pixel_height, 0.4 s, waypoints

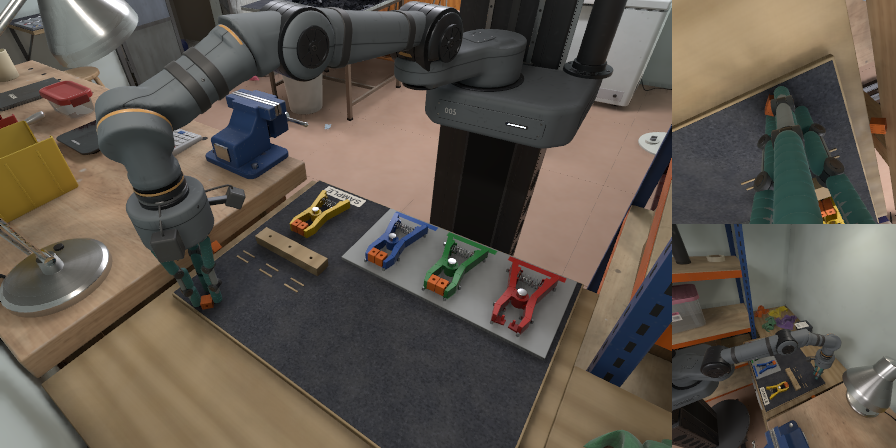R -246 500 429, 0 100 1, -94 0 33, 21. Base. Camera 529, -4 65 76, 100 7 0

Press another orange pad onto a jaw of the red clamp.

R205284047498509497488 B500500500
